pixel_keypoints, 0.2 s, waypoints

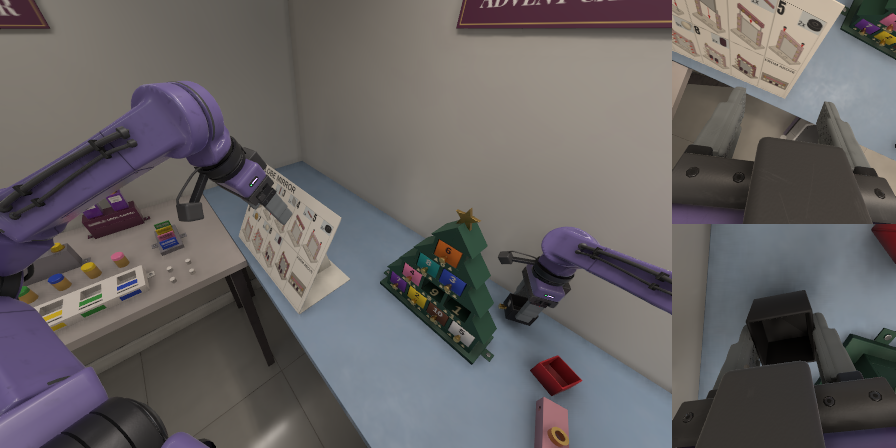R 478 212 627, 0 78 62, -38 58 -72, 53. L -129 -31 470, 28 46 84, 80 37 -47, 72. Base. Camera 1468, 0 -78 -62

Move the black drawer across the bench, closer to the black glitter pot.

R728591392693620407704658404 L392414496449487497417463497
